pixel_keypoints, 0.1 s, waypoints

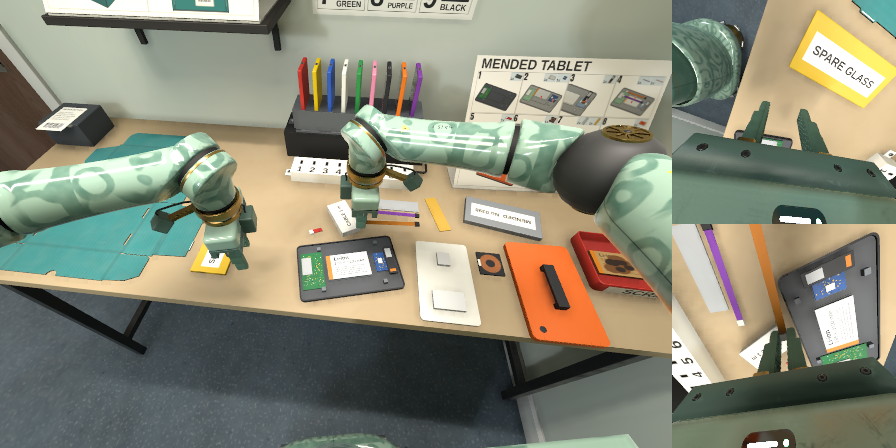R 53 -10 619, 0 62 79, -3 79 -62, 10. L -177 55 549, 1 61 79, -14 -78 61, 40. Base. Head -4 52. Camera 535, 0 -62 -78

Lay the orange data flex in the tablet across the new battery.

R508449459506505461507516470 L386480500407522500405562500 B500501500 E505500
